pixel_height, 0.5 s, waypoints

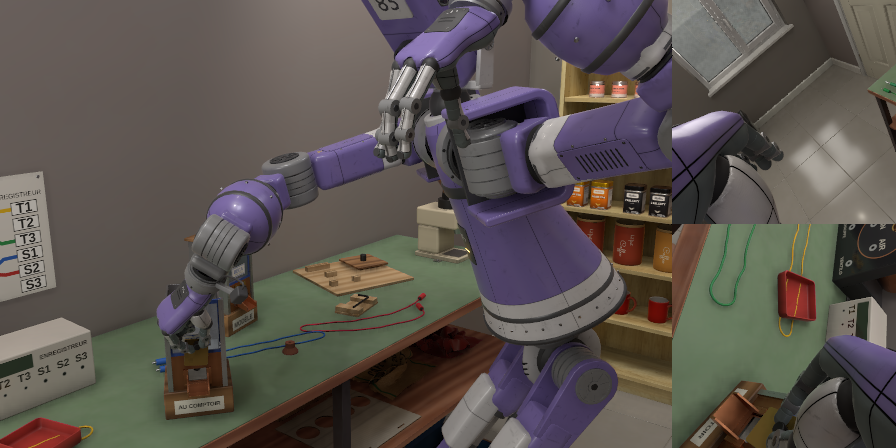R -245 464 1075, 14 82 56, -93 30 -21, 0, tips 15 38 124, 16 59 125, 6 45 62, -10 44 56. L 93 82 707, 0 100 0, 77 0 64, 96, tips 15 12 123, 21 -106 124, 4 -106 125, -13 -107 122. Base. Camera 611, 0 23 97, 100 2 0

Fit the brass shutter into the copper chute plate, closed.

R195344142500500501500t502514495i502486495r500499500 L425140529500502499500 B500500500
